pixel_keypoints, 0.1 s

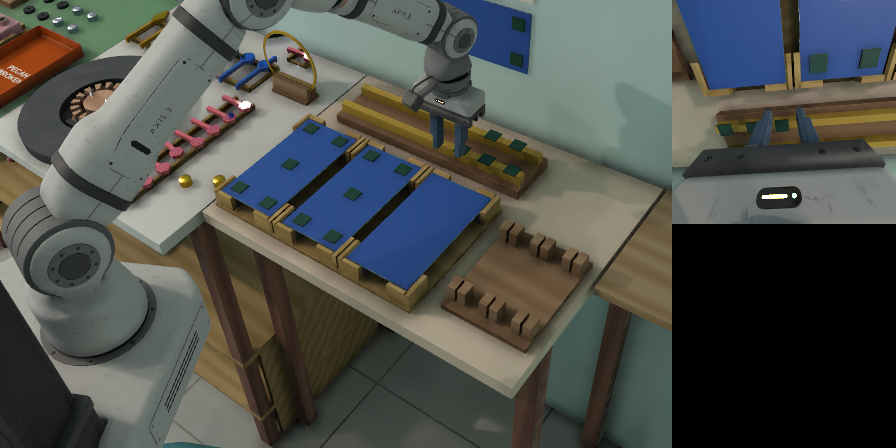R 193 -136 1371, 11 70 70, -76 -40 51, 34. Base. Camera 962, -11 -70 -71

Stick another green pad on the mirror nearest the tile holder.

R624293515636385514610369514
